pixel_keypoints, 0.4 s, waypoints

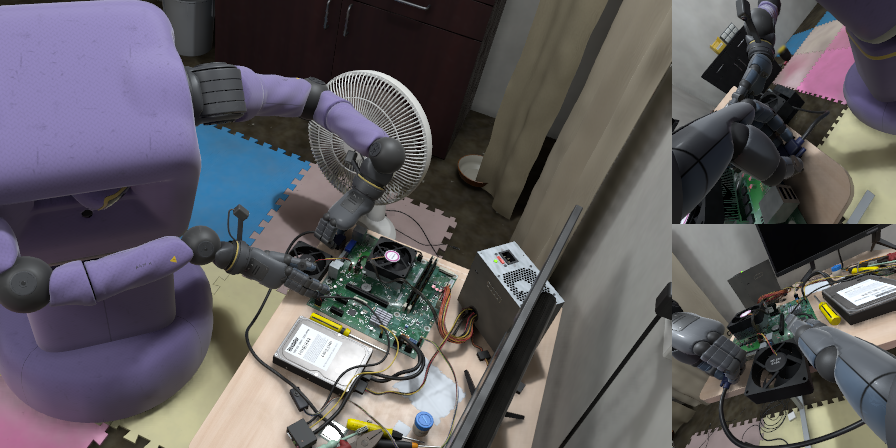R -77 73 1287, 51 -8 86, 69 64 -35, 26, tips 51 88 63, 26 130 84, 7 130 84. L -2 26 1349, -13 70 70, 67 -46 59, 24, tips 20 -19 106, 26 -59 105, 7 -59 105. Camera 984, 13 -70 -70

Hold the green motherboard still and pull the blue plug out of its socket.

R424579505452552504466573508t499500500i500500501m500493508 L507447507503504504495515510t502458479i500527486m500515495
